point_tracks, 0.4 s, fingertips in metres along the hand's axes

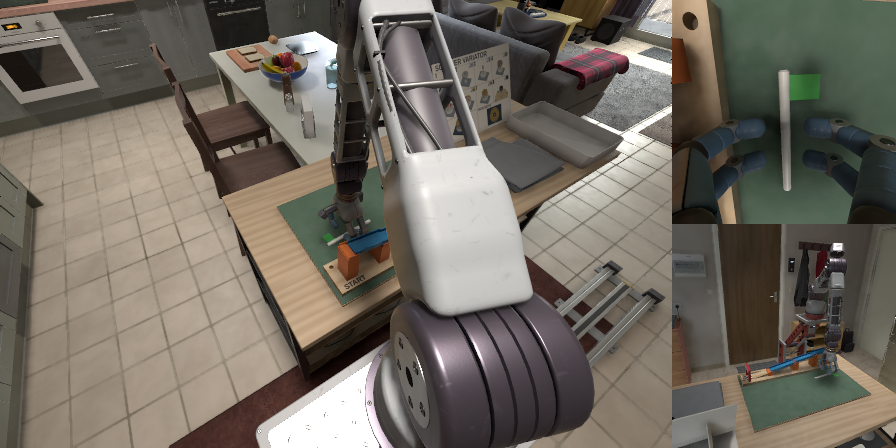R 31 21 911, 0 65 76, -58 -61 53, 34, tips 18 -24 131, 18 26 131, -18 26 131, -18 -26 131. Base. Head -31 49. Camera 744, 0 -65 -76
0: (345.9, 202.3, 0.820)
1: (350.4, 235.5, 0.897)
2: (339.8, 224.4, 0.926)
3 thumb: (0.018, -0.024, 0.131)
4 index: (0.018, 0.026, 0.131)
5 middle: (-0.018, 0.026, 0.131)
6 ring: (-0.018, -0.026, 0.131)
base: (0.000, 0.000, 0.000)
head: (-0.546, 0.861)

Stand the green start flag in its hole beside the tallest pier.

0: (346.1, 204.4, 0.829)
1: (349.3, 236.3, 0.907)
2: (340.5, 227.0, 0.932)
3 thumb: (0.018, -0.021, 0.131)
4 index: (0.018, 0.020, 0.131)
5 middle: (-0.018, 0.020, 0.131)
6 ring: (-0.018, -0.020, 0.131)
head: (-0.543, 0.862)
